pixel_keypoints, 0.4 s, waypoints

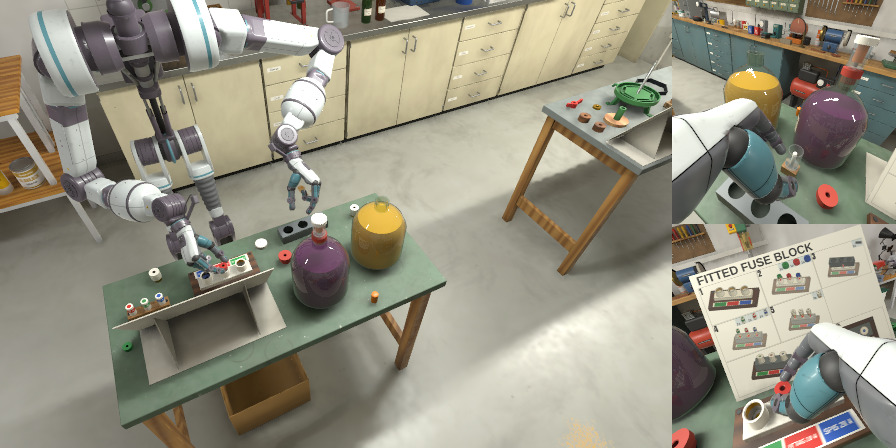R -382 135 1362, 70 51 49, -6 73 -68, 11, tips 24 36 153, 23 79 155, 9 56 79. L -122 -59 1442, -20 97 15, -95 -23 20, 23, tips 21 -27 154, 22 -88 155, 8 -54 93. Base. Camera 1185, 1 -68 -74

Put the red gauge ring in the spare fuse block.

R353534506385557501384564507t500503499i500497499m500499504 L471423500458471501471476499t500500500i500500500m501500499 B500500500
